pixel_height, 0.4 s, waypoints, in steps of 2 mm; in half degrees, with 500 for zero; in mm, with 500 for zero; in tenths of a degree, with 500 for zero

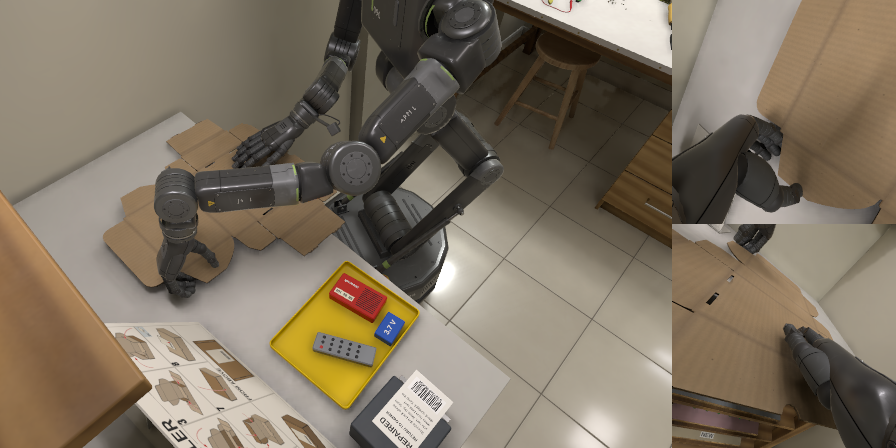R -155 873 809, -26 95 -17, -80 -31 -52, 30, tips 55 104 74, 27 143 97, 4 154 102, -18 145 97, -40 123 85. L -268 807 458, 43 90 4, 82 -41 40, 46, tips 15 -16 125, 21 -77 126, 4 -78 126, -13 -78 122, -27 -81 109. Base. Camera 1664, 1 81 58, 100 -1 0

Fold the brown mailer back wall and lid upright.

R274173383500500500499t500500500i500500500m500499501r501500500 L201270429500500500501t500501500i500497500m500500500r500500500l500500500 B500500500
